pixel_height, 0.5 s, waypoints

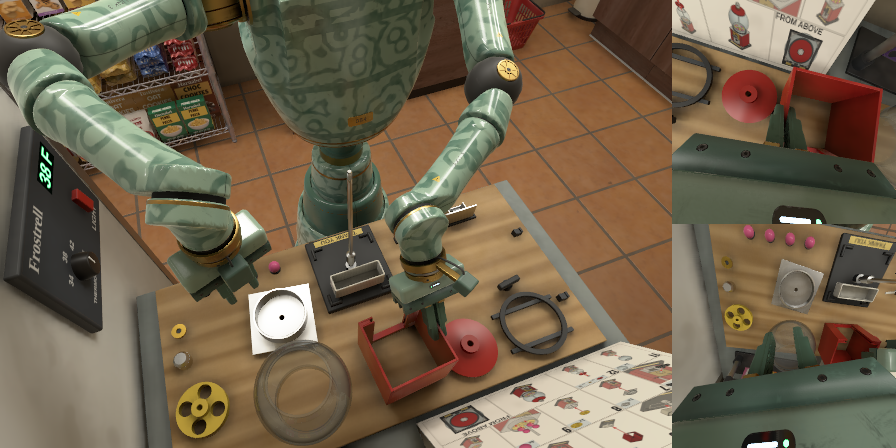R -156 531 244, 1 100 0, 77 -1 64, 26. L 143 681 229, 22 83 -51, -92 0 -40, 4. Base. Camera 792, -3 84 55, 100 4 0

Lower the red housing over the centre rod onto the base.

R239286261 L444255303500502500496 B500500500
